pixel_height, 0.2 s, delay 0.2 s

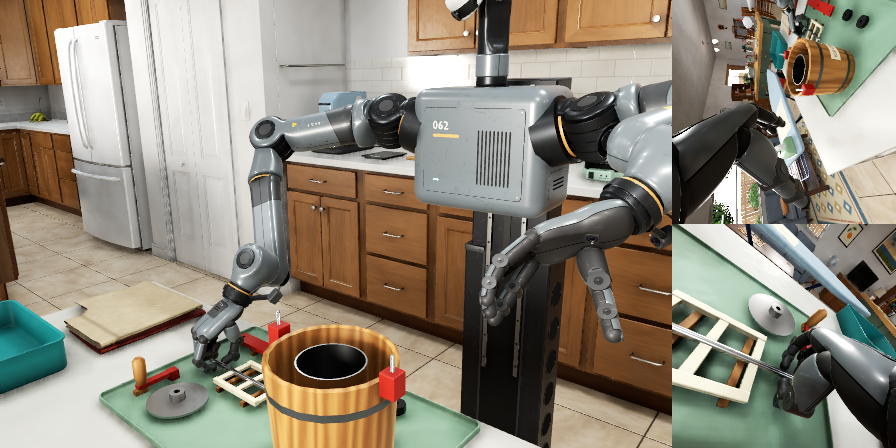R -254 565 1009, -1 100 0, -83 0 -56, 4, tips 18 32 107, 25 61 109, 6 44 75, -13 40 66. L 217 256 539, -34 71 -62, 88 0 -48, 96, tips 17 13 122, 29 -106 123, 6 -107 125, -18 -107 121. Camera 576, -1 26 97, 100 3 0

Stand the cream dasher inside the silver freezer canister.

R217367011500500500496t500503500i500494500m500500500r500501499 L549318320i500500500m500500500
